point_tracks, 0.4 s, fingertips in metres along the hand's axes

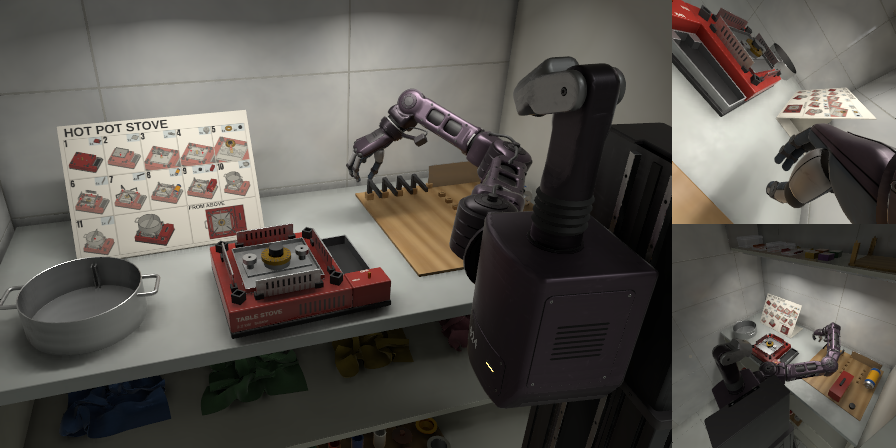R 68 -116 1328, -14 78 61, -94 9 -33, 21, tips 13 23 105, 20 56 105, 6 56 105, -8 34 56, -18 32 50. Base. Camera 643, 1 -88 -47
0: (372.0, 130.4, 1.255)
1: (370.9, 174.0, 1.335)
2: (355.2, 175.1, 1.321)
3 thumb: (0.013, 0.023, 0.105)
4 index: (0.020, 0.056, 0.105)
5 middle: (0.006, 0.056, 0.105)
6 ring: (-0.008, 0.034, 0.056)
7 little: (-0.018, 0.032, 0.050)
base: (0.000, 0.000, 0.000)

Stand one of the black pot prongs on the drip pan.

0: (380.2, 131.8, 1.328)
1: (378.9, 171.3, 1.413)
2: (364.0, 172.4, 1.401)
3 thumb: (0.013, 0.022, 0.105)
6 ring: (-0.008, 0.033, 0.056)
